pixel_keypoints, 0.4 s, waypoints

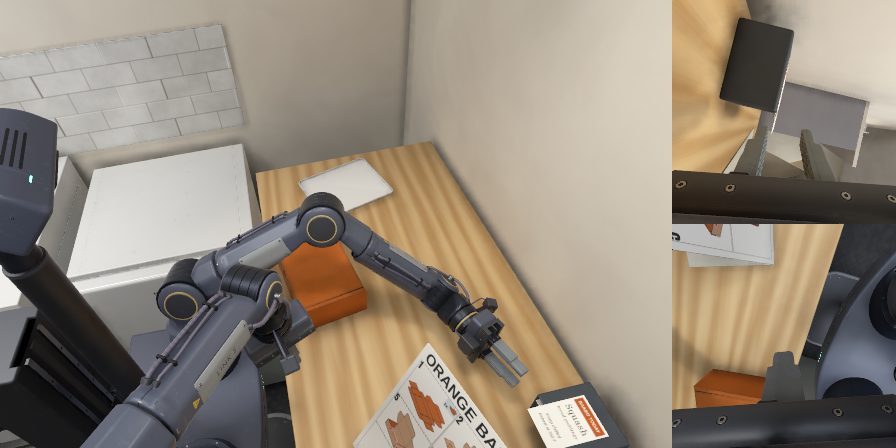R -76 238 795, 19 64 74, -83 51 -22, 0. L 347 290 864, 54 62 -57, 8 -71 -70, 34. Base. Camera 933, -6 -70 -72

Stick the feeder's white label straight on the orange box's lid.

R437650500462692501451703499 L641680488692743484682762485 B500500500
